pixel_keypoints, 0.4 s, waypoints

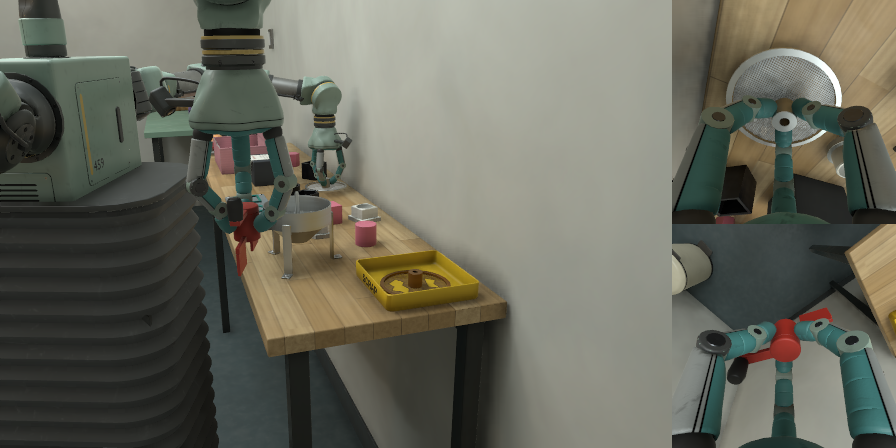R -96 -8 584, 1 95 31, 79 -20 58, 21, tips 0 -17 146, 16 10 146, -17 10 146. L -28 -123 1579, 1 95 30, -31 29 -91, 18, tips 0 17 146, 14 -8 145, -15 -9 145. Base. Camera 395, -2 -95 -30

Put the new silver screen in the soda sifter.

R400312499396491507419484492t500511495i481493490m520492489 L486323465486390471488388462t500488495i486508492m515509492 B500500500
